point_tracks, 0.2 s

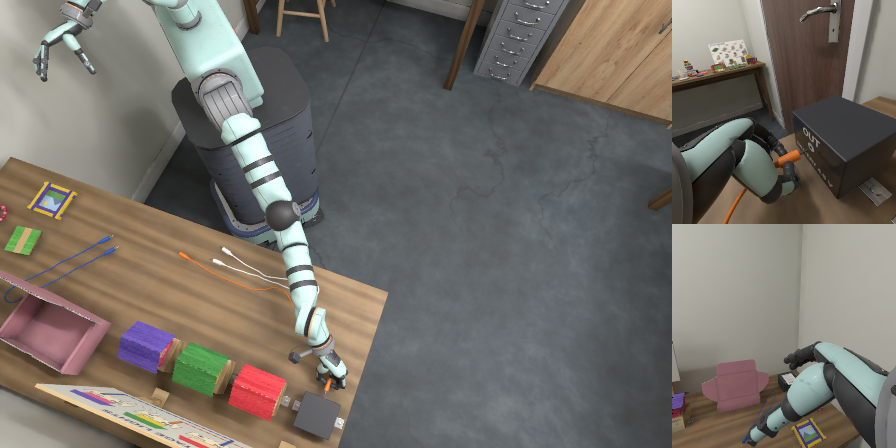R -616 -347 974, 17 94 29, -87 28 -40, 81, tips 13 -10 103, 18 89 104, 3 90 105. L -19 420 1103, -24 80 55, -92 -37 14, 2, tips 15 -28 91, 15 -47 91, 5 -38 52. Base. Camera 1210, 0 -38 -92
0: (48.1, 15.4, 0.940)
1: (91.2, 69.1, 0.994)
2: (41.9, 75.0, 0.954)
3: (0.013, -0.010, 0.103)
4: (0.018, 0.089, 0.104)
5: (0.003, 0.090, 0.105)
10: (338.9, 355.5, 1.037)
11: (323.8, 382.6, 1.105)
12: (331.4, 386.2, 1.102)
13: (0.015, -0.028, 0.091)
14: (0.015, -0.047, 0.091)
15: (0.005, -0.038, 0.052)
base: (0.000, 0.000, 0.000)

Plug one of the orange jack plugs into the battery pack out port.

0: (48.2, 15.4, 0.940)
1: (91.2, 69.1, 0.994)
2: (41.9, 75.0, 0.954)
10: (338.3, 357.3, 1.034)
11: (323.7, 383.8, 1.103)
12: (330.7, 387.1, 1.100)
13: (0.017, -0.038, 0.087)
14: (0.017, -0.037, 0.084)
15: (0.005, -0.038, 0.053)
